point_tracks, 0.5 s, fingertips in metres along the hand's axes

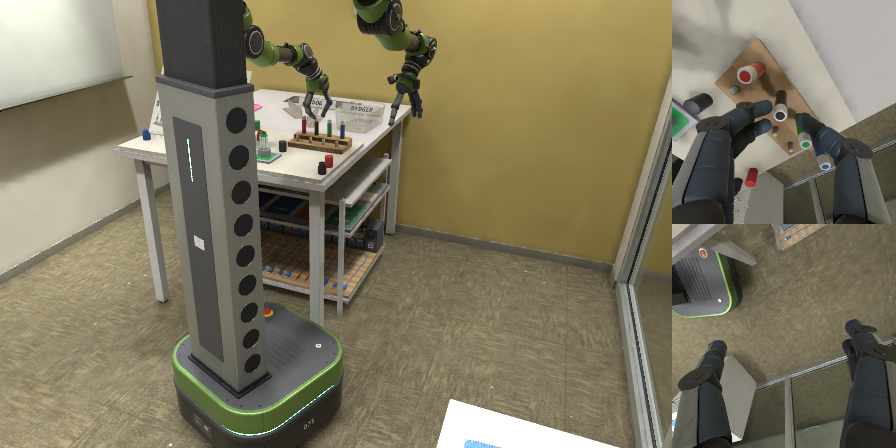R 234 -363 1806, -2 89 45, 68 -32 66, 126, tips 0 -75 146, 12 74 147, -12 74 147. L -72 -432 2082, -2 89 45, 90 -18 39, 27, tips 0 23 145, 12 -21 147, -12 -21 146. Base. Camera 1437, 2 -89 -45
0: (406.5, 80.5, 1.752)
1: (390.6, 120.4, 1.757)
2: (416.1, 112.4, 1.854)
3 thumb: (0.000, -0.075, 0.146)
4 index: (0.012, 0.074, 0.147)
5 middle: (-0.012, 0.074, 0.147)
10: (316.9, 81.9, 2.028)
11: (322.1, 112.4, 2.091)
12: (311.2, 113.5, 2.073)
13 thumb: (0.000, 0.023, 0.145)
14 index: (0.012, -0.021, 0.147)
15 middle: (-0.012, -0.021, 0.146)
base: (0.000, 0.000, 0.000)

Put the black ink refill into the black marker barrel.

0: (406.5, 80.5, 1.752)
1: (390.6, 120.4, 1.757)
2: (416.1, 112.5, 1.854)
10: (316.8, 85.3, 2.034)
11: (320.3, 115.8, 2.094)
12: (313.1, 116.5, 2.082)
13 thumb: (0.000, 0.015, 0.145)
14 index: (0.012, -0.012, 0.147)
15 middle: (-0.012, -0.012, 0.147)
